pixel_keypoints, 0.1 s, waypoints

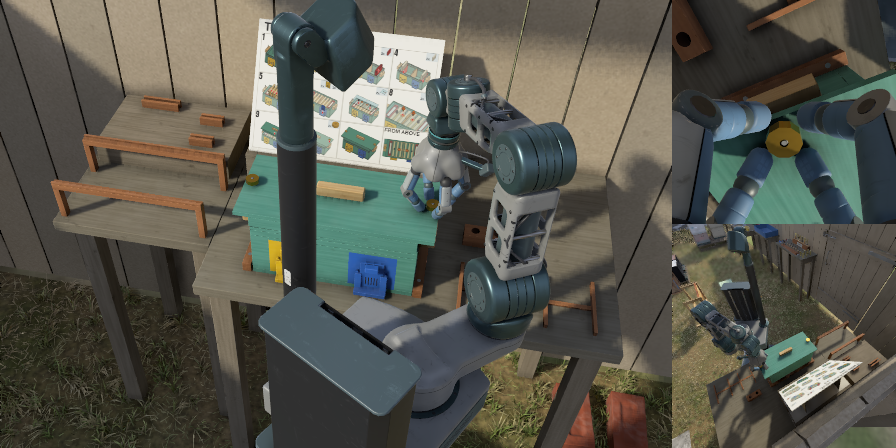R 198 -43 1512, -2 71 70, -98 12 -16, 34, tips 0 -27 158, 27 0 157, 0 26 157, -26 0 157. Base. Camera 1223, 2 -71 -70

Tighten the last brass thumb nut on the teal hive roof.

R603399500602457506589476494i499500500m500500500r501500500 B500500500
